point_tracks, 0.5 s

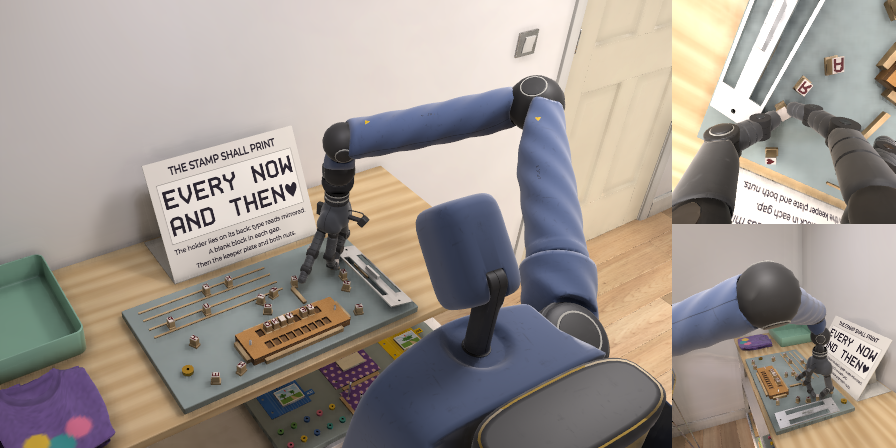R -9 86 1996, -6 81 59, -48 50 -73, 62, tips 0 -15 177, 15 13 179, -15 126 155. Base. Camera 1310, 6 -80 -60
0: (334.2, 218.6, 1.925)
1: (339.2, 248.5, 2.026)
2: (323.6, 265.6, 1.966)
3: (0.000, -0.015, 0.177)
4: (0.015, 0.013, 0.179)
5: (-0.015, 0.126, 0.155)
base: (0.000, 0.000, 0.000)

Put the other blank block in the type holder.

0: (334.3, 206.3, 1.888)
1: (338.5, 239.2, 1.982)
2: (324.3, 252.6, 1.935)
3: (0.000, -0.009, 0.175)
4: (0.015, 0.004, 0.175)
5: (-0.015, 0.126, 0.156)
